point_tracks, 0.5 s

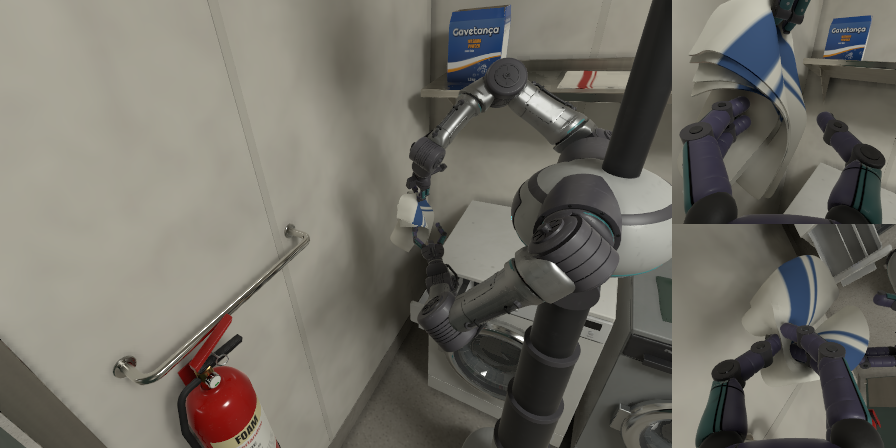R 220 -80 958, 8 45 89, 50 76 -43, 0, tips 0 -6 95, 8 3 97, -8 6 94. L 248 11 966, -6 -83 55, 97 -18 -16, 46, tips 0 29 96, 8 -28 97, -8 -28 97. Camera 1803, -13 -83 -54
0: (422.9, 167.0, 0.851)
1: (414.4, 190.6, 0.962)
2: (418.8, 195.9, 0.954)
3: (0.000, -0.006, 0.095)
4: (0.008, 0.003, 0.097)
5: (-0.008, 0.006, 0.094)
10: (435.8, 266.7, 0.900)
11: (438.4, 224.7, 0.961)
12: (413.9, 229.1, 0.971)
13: (0.000, 0.029, 0.096)
14: (0.008, -0.028, 0.097)
15: (-0.008, -0.028, 0.097)

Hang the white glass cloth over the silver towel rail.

0: (423.0, 166.9, 0.851)
1: (414.4, 190.5, 0.962)
2: (418.9, 195.9, 0.954)
3: (0.000, 0.023, 0.068)
4: (0.008, -0.026, 0.075)
5: (-0.008, -0.014, 0.081)
10: (433.0, 255.4, 0.917)
11: (435.7, 214.8, 0.978)
12: (411.6, 219.3, 0.989)
13: (0.000, 0.029, 0.097)
14: (0.008, -0.029, 0.097)
15: (-0.008, -0.029, 0.097)
